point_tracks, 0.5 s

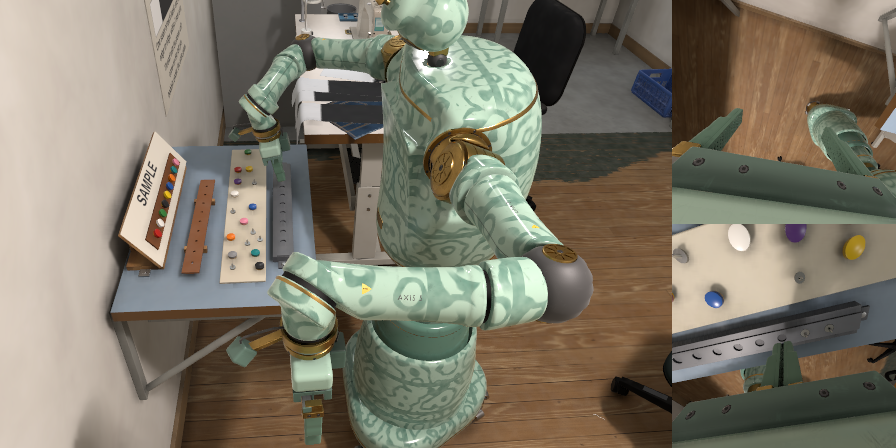R -143 -126 1402, 18 74 65, -9 -64 76, 2. L -37 235 743, -3 77 64, -12 -64 76, 110. Base. Camera 1712, 3 -77 -64
0: (267.6, 135.1, 1.324)
1: (279.6, 176.8, 1.393)
2: (279.6, 171.8, 1.410)
10: (308.0, 339.0, 0.666)
11: (304.3, 355.2, 0.792)
12: (312.2, 438.8, 0.693)
base: (0.000, 0.000, 0.000)

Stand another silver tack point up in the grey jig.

0: (268.2, 139.8, 1.331)
1: (280.2, 180.9, 1.401)
2: (280.2, 176.5, 1.416)
10: (308.2, 338.5, 0.666)
11: (304.4, 354.8, 0.792)
12: (312.3, 438.3, 0.693)
